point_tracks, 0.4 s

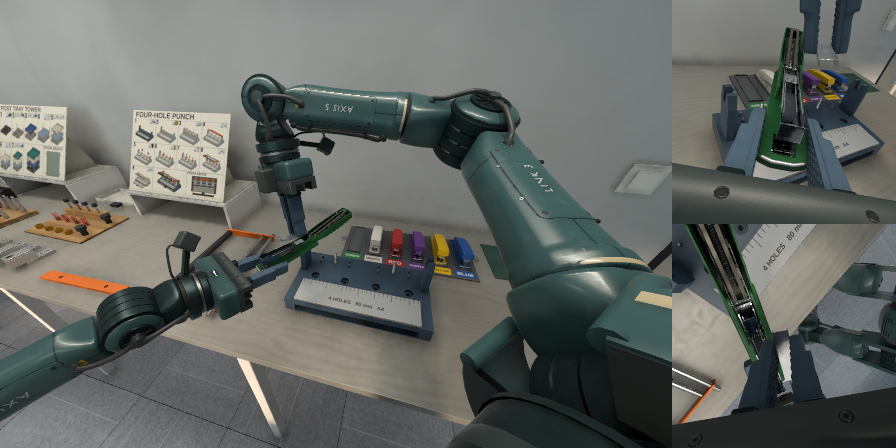R -72 7 412, 14 93 35, 64 18 -75, 12. L -117 75 431, 70 -22 68, 70 39 -60, 34. Base. Camera 1345, 0 -83 -55
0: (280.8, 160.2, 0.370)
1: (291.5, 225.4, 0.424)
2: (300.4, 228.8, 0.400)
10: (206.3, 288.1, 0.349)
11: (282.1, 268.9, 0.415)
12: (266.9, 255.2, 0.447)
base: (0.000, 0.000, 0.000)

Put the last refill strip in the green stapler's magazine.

0: (265.8, 173.9, 0.380)
1: (277.9, 236.6, 0.430)
2: (285.5, 239.6, 0.411)
10: (206.1, 288.3, 0.349)
11: (279.9, 267.0, 0.418)
12: (268.7, 256.8, 0.442)
